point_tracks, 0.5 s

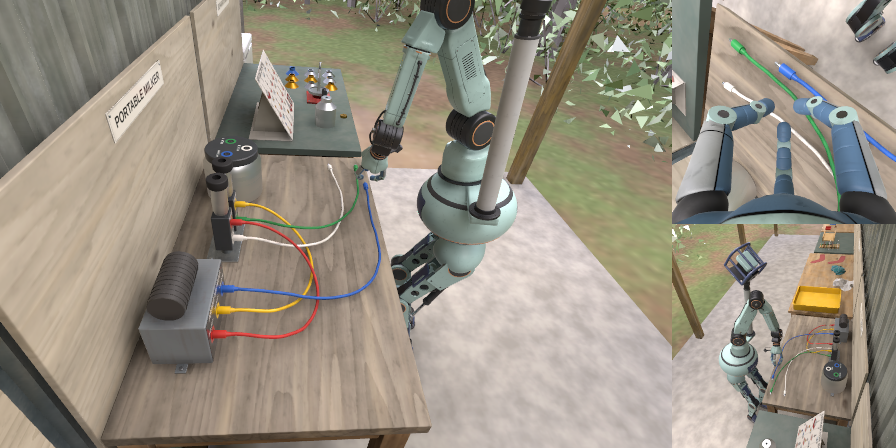R 109 -175 1325, -16 33 93, -2 94 -33, 27, tips 0 -21 146, 18 11 146, -19 11 147. Base. Camera 1607, 8 -78 -63
0: (375.1, 156.1, 1.213)
1: (366.1, 166.9, 1.333)
2: (366.2, 178.9, 1.317)
3: (0.000, -0.021, 0.146)
4: (0.018, 0.011, 0.146)
5: (-0.019, 0.011, 0.147)
base: (0.000, 0.000, 0.000)

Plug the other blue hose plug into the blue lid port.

0: (375.0, 173.8, 1.257)
1: (368.4, 175.5, 1.378)
2: (368.4, 188.1, 1.373)
5: (-0.018, 0.011, 0.146)
